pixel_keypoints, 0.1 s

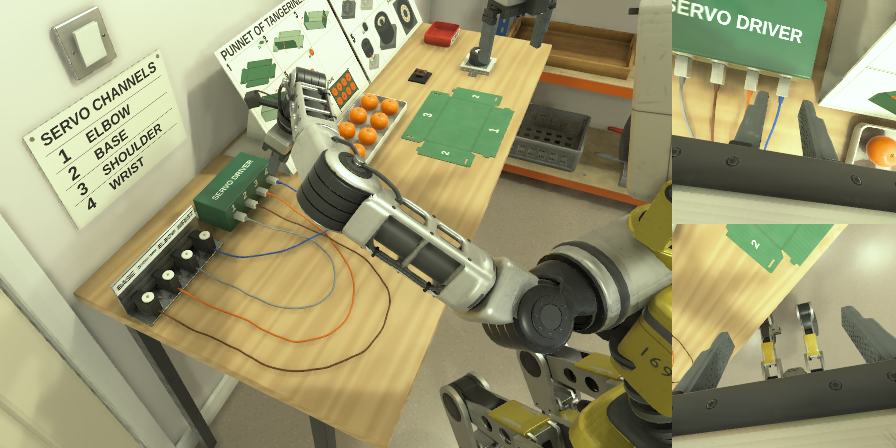R 322 -323 895, 4 69 72, 89 -35 29, 110. L -118 -126 995, -33 50 80, 46 -65 60, 32. Base. Camera 711, -4 -69 -72

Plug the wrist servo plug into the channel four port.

R689139500 L465324459455377464442399462
